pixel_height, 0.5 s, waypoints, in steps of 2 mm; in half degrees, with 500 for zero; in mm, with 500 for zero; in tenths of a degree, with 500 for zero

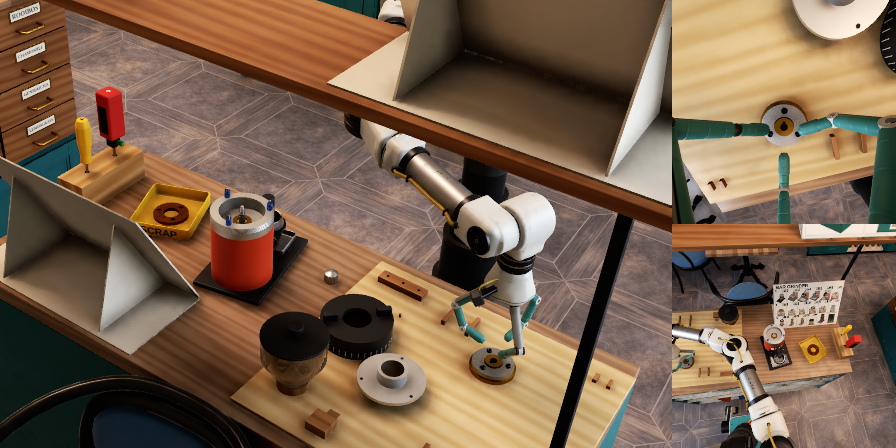R 348 1110 1181, 0 100 0, -15 0 99, 42, tips 0 -27 167, 24 14 167, -24 14 168. Base. Camera 1991, 4 58 81, 100 -6 0

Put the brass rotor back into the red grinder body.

R490371419500502500501t500500500i500500500m500500500 B500500500
